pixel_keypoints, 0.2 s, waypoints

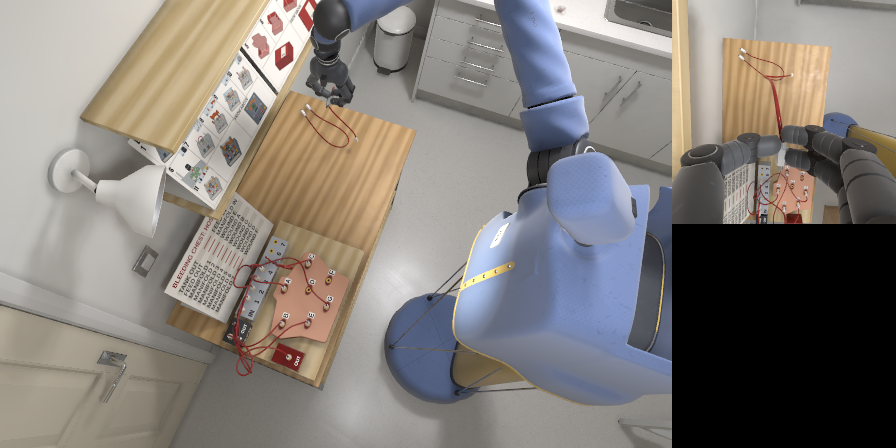R -13 -387 1329, 4 30 95, 93 33 -15, 1, tips 0 -15 160, 15 6 160, -15 12 161. Base. Camera 2438, 0 -38 -93

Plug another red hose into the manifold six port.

R492273500493310499497311500t500508495i500497498m500492497 B500500500
